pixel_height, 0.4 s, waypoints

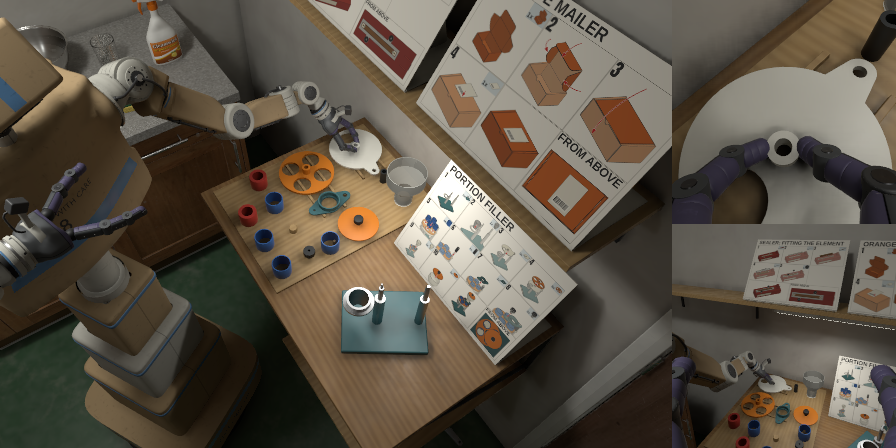R -367 685 541, 61 7 79, 80 -1 -61, 126, tips 0 -74 146, 0 74 147. L 58 1249 1172, 62 77 -14, -22 0 -98, 17, tips 0 17 145, 0 -17 146. Base. Camera 1289, 0 82 57, 100 0 0

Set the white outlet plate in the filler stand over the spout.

R106190603500500500500 L352135099500493500486t500486495i500522491 B500500500
